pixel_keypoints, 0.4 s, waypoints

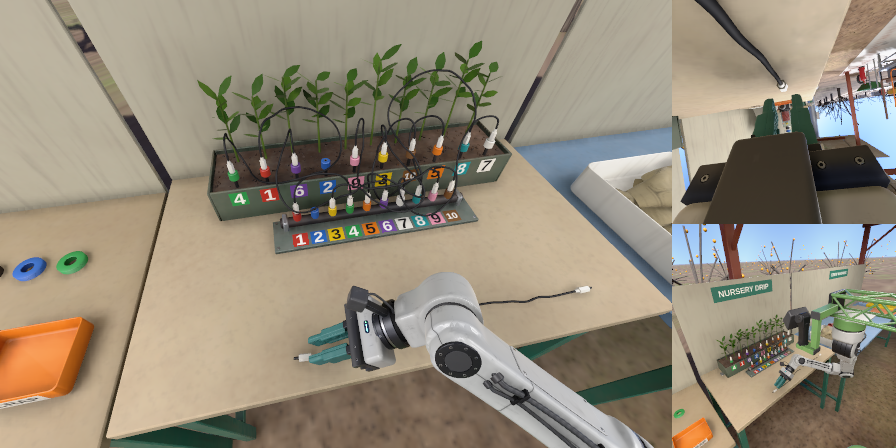R -28 210 473, -82 44 38, 11 76 -64, 19. Base. Head -12 50. Camera 537, 0 -64 -77

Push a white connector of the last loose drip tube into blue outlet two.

R531662533470675528472711530 B500500500 E501500
